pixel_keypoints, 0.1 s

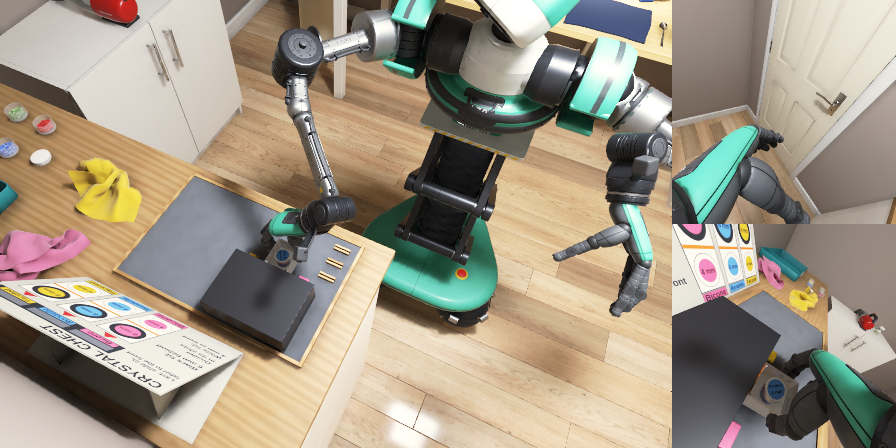R -114 62 1036, -5 59 80, -90 -38 22, 53, tips 15 12 124, 23 80 125, 6 80 125, -10 43 56, -22 42 51. L 408 94 744, -63 70 33, -66 -71 24, 96, tips 15 12 123, 21 -106 124, 4 -106 125, -13 -107 122, -28 -104 102. Base. Camera 976, 0 -53 -85

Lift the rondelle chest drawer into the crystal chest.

R442503490455558492433543489t501519497i499491499m500491498r500500500l501499500 L813508501 B500500500
